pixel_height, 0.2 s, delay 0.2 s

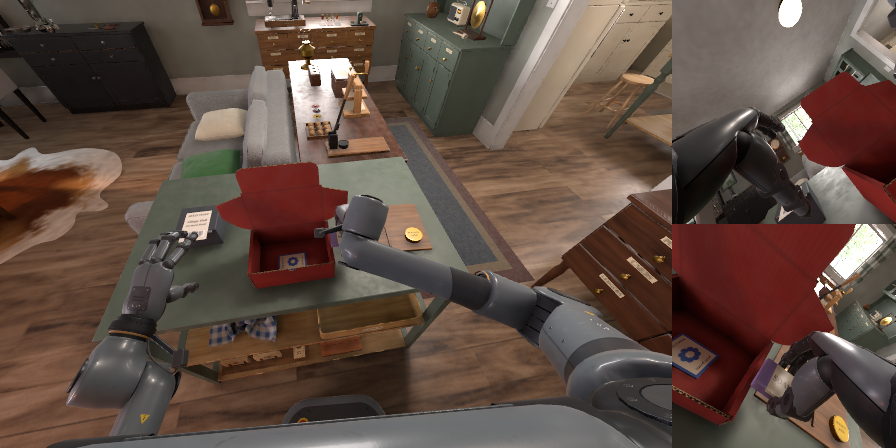R 22 533 406, -2 100 1, -13 -1 99, 43, tips 17 15 124, 26 75 125, 6 75 125, -15 74 121. L -315 458 276, 6 56 82, -4 83 -56, 96, tips 17 13 122, 29 -106 123, 6 -107 125, -18 -107 121. Base. Head -4 50. Camera 650, 0 77 64, 100 0 0

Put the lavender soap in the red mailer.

R307239115499497501486t501516498i499491498m500495499r500498500 L189261192t500500500m500500500 B500500500
